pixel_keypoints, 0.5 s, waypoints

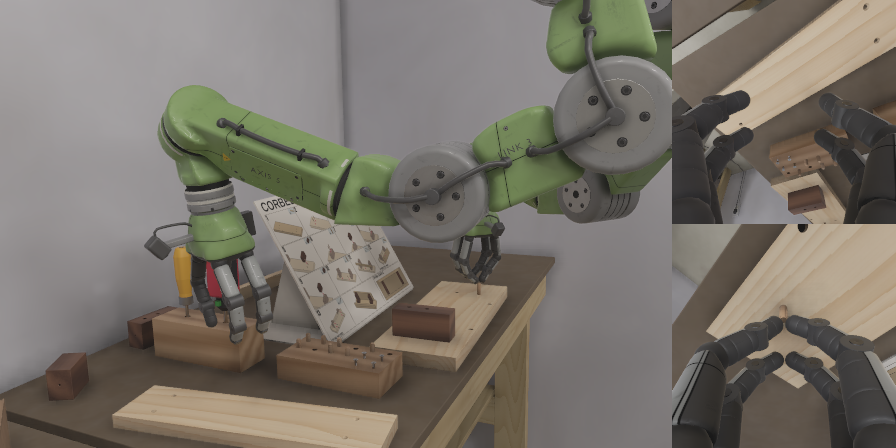R 299 108 1362, 0 96 27, -94 9 -32, 1, tips 18 -8 146, 18 9 147, -18 8 147, -18 -8 147. L -130 124 814, 15 96 25, -57 -13 81, 57, tips 18 37 146, 18 -37 146, -18 -36 146, -18 37 146. Base. Camera 420, -4 -98 -17

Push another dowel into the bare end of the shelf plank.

R640501501640580500633581502t500532480i500457468m500456467r500545467 L381510500386630502414654497t500500500i500500500m500500500r500500500 B500500500
